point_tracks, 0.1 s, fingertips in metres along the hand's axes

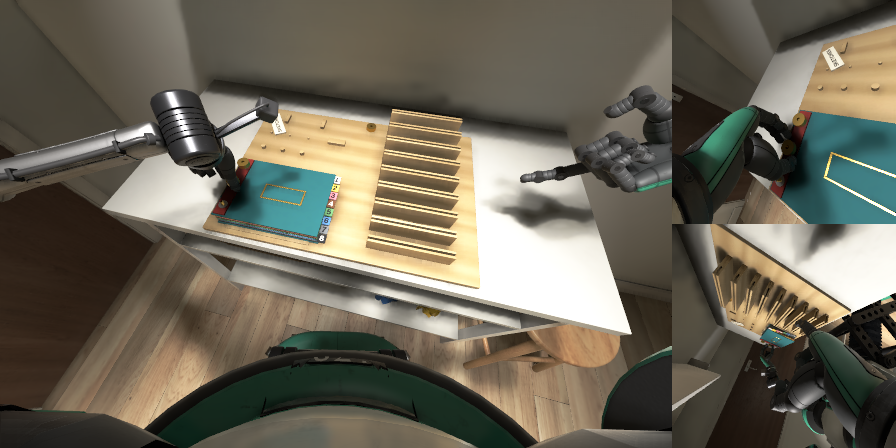R 315 -126 309, -90 -43 -6, -31 52 80, 56, tips 17 21 106, 26 143 97, 6 40 64, -10 38 59, -21 38 54. L -212 -91 487, 0 49 87, 56 72 -41, 28, tips 15 -25 124, 24 -68 125, 6 -68 125, -10 -40 66, -21 -39 60. Base. Head 1 52. Camera 446, 0 -49 -87
0: (657.6, 166.3, 0.316)
1: (617.9, 96.8, 0.279)
2: (551.1, 147.3, 0.339)
3 thumb: (0.017, 0.021, 0.106)
4 index: (0.026, 0.143, 0.097)
5 middle: (0.006, 0.040, 0.064)
6 ring: (-0.010, 0.038, 0.059)
7 little: (-0.021, 0.038, 0.054)
10: (201.0, 128.0, 0.382)
11: (234.6, 185.6, 0.477)
12: (225.5, 170.2, 0.497)
13 thumb: (0.015, -0.025, 0.124)
14 index: (0.024, -0.068, 0.125)
15 middle: (0.006, -0.068, 0.125)
16 ring: (-0.010, -0.040, 0.066)
17 little: (-0.021, -0.039, 0.060)
base: (0.000, 0.000, 0.000)
head: (0.024, 0.915)

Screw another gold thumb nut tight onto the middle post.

0: (657.8, 166.3, 0.316)
1: (617.7, 96.8, 0.279)
2: (551.1, 147.3, 0.339)
5 middle: (0.005, 0.040, 0.065)
6 ring: (-0.010, 0.038, 0.060)
7 little: (-0.020, 0.037, 0.054)
10: (201.2, 128.0, 0.383)
11: (233.9, 184.3, 0.479)
12: (226.2, 171.5, 0.495)
13 thumb: (0.015, -0.029, 0.124)
14 index: (0.024, -0.064, 0.125)
15 middle: (0.006, -0.064, 0.125)
17 little: (-0.021, -0.039, 0.059)
head: (0.025, 0.914)
